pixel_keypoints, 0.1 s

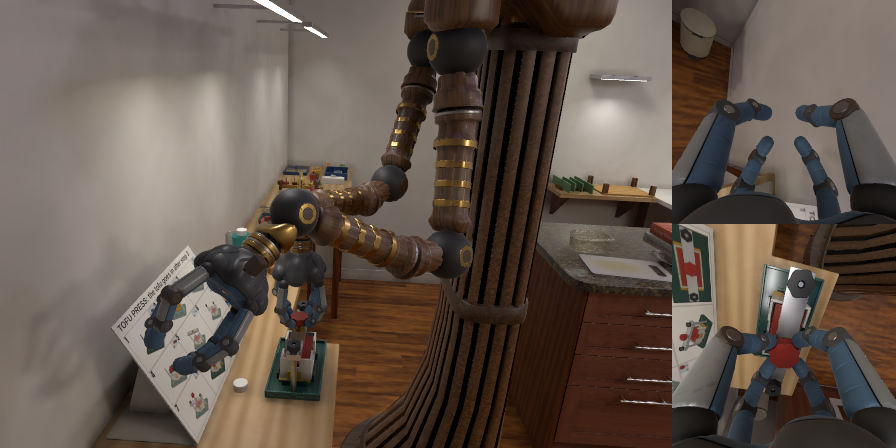R -90 227 1180, -3 94 33, 82 22 -54, 39, tips 0 -28 178, 30 0 178, 0 30 178, -29 0 178. L -233 178 682, -58 70 -42, -22 -63 -74, 54, tips 0 37 178, 37 0 179, 0 -37 179, -37 0 178. Base. Camera 1659, 4 -94 -33

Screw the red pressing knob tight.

R463569500458630501467642498t500506497i490500496m500489496r509500496 L392591500322667498348703502t500499500i499499500m500500500r501501500 B500500500
